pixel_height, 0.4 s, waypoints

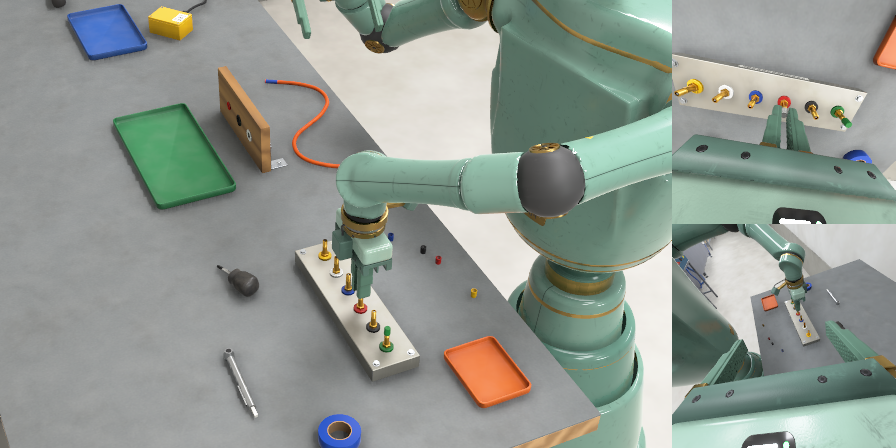R 23 895 1619, 22 48 -85, -97 -2 -26, 110. L 55 1164 1287, -1 100 0, 38 1 -93, 9. Camera 1238, 1 63 78, 100 -1 0

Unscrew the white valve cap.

R342025343 L360285074500397500499
